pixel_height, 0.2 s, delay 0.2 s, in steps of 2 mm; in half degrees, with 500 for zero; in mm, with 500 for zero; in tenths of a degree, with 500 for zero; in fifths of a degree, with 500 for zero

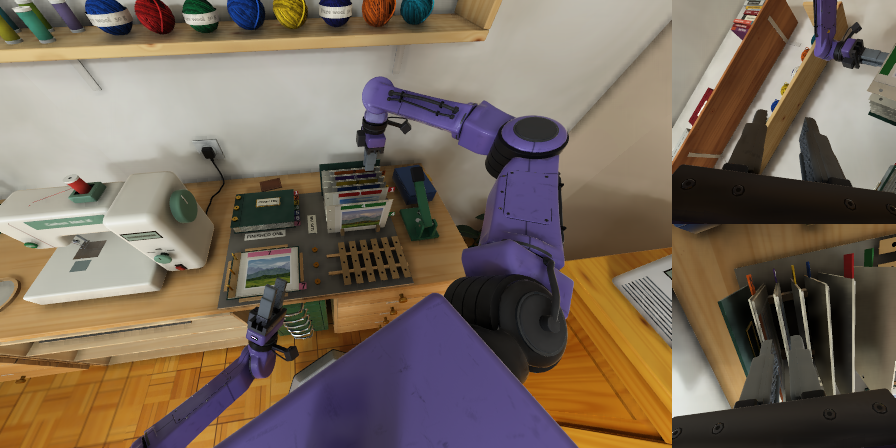R 106 473 586, 0 100 0, 12 0 -99, 16. L -143 520 193, 27 -71 65, 27 70 66, 36. Base. Head -31 54. Camera 1424, 0 81 59, 100 0 0

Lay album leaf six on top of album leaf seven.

R367169465500500500500 L275287452 B500500500
